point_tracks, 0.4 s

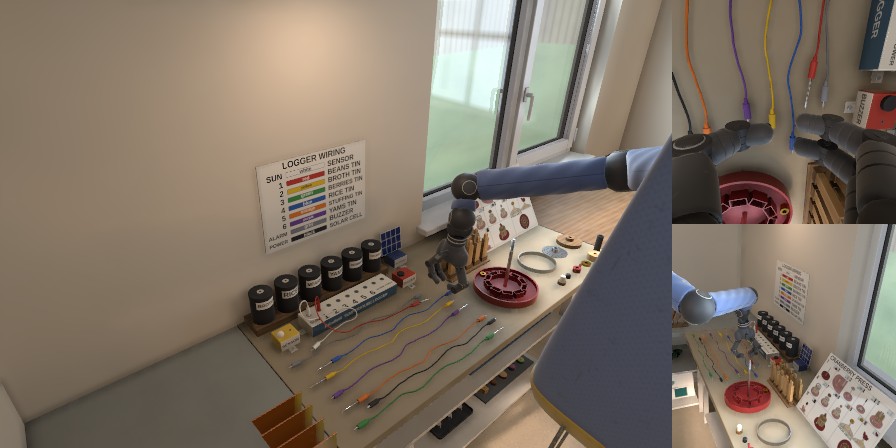R 364 204 1420, -6 83 55, -56 -48 67, 23, tips 0 -23 159, 15 22 160, -15 22 160. Base. Camera 937, -3 -89 -46
0: (451.0, 255.4, 1.354)
1: (448.2, 287.4, 1.406)
2: (439.0, 280.0, 1.434)
3: (0.000, -0.023, 0.159)
4: (0.015, 0.022, 0.160)
5: (-0.015, 0.022, 0.160)
base: (0.000, 0.000, 0.000)

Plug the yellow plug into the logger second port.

0: (453.6, 261.4, 1.387)
1: (456.7, 292.9, 1.433)
2: (446.1, 287.4, 1.461)
3: (0.000, -0.024, 0.159)
5: (-0.015, 0.022, 0.161)
